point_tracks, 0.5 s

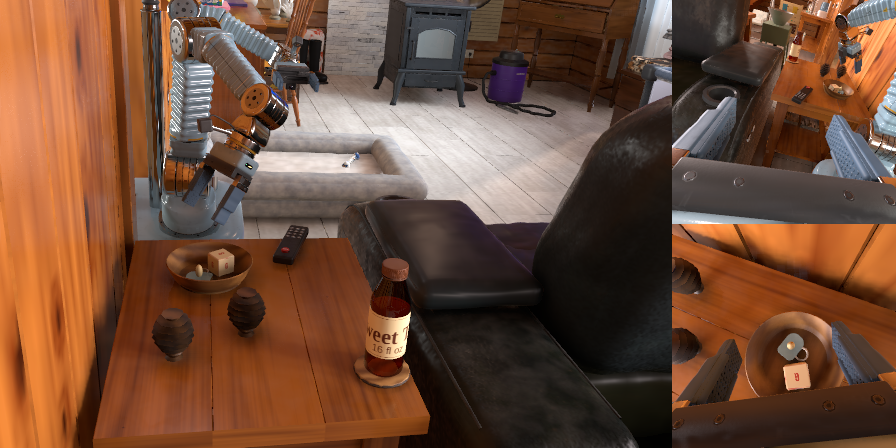R -248 -31 1232, -50 86 -6, -67 -35 65, 94. L -106 -393 1842, 27 54 -79, -95 1 -31, 94. Camera 645, 7 -91 -40
0: (236.4, 152.3, 1.239)
1: (221.0, 216.9, 1.195)
2: (188.3, 196.9, 1.269)
10: (288.4, 69.2, 1.938)
11: (277.8, 83.2, 1.824)
12: (316.7, 85.3, 1.860)

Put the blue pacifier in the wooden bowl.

0: (236.5, 147.1, 1.235)
1: (220.7, 211.6, 1.191)
2: (188.1, 191.7, 1.265)
10: (288.4, 69.2, 1.938)
11: (277.9, 83.2, 1.825)
12: (316.8, 85.3, 1.860)
